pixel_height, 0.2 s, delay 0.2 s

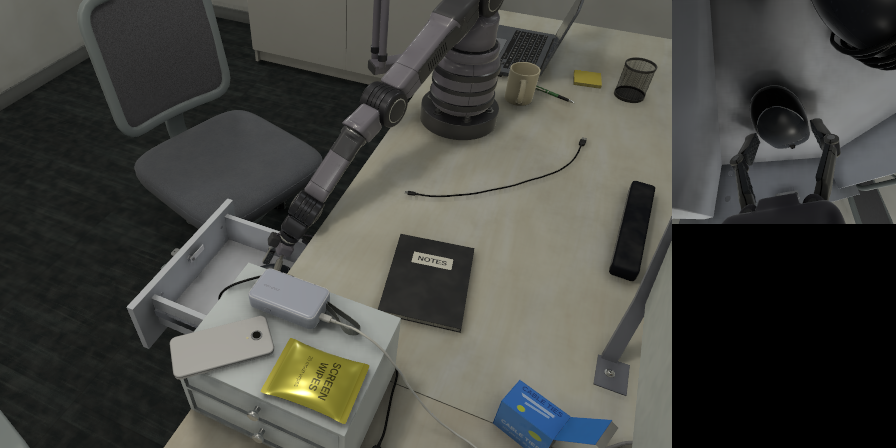R -163 972 861, -48 87 -13, 16 -6 -99, 65. Camera 996, 0 69 72, 100 1 0

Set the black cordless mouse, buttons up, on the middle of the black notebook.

R267270025500500500473
